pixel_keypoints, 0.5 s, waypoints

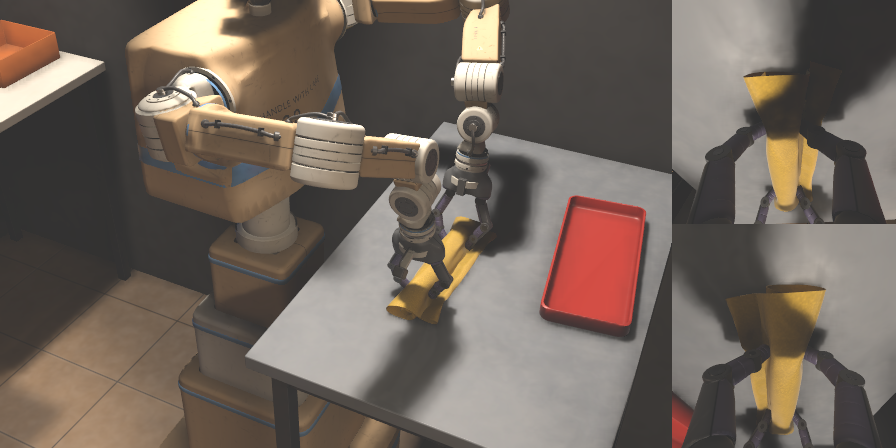R 150 113 1496, 11 69 72, -87 -28 41, 34, tips 0 -23 146, 0 27 147. L 233 28 1613, -9 90 42, 87 28 -41, 34, tips 0 24 147, 0 -26 148. Base. Camera 984, -1 -81 -58

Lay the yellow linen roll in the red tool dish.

R582502486592575490578568483t500515494i500477493 L632412488629504491615497485t500484494i500524491 B500500500
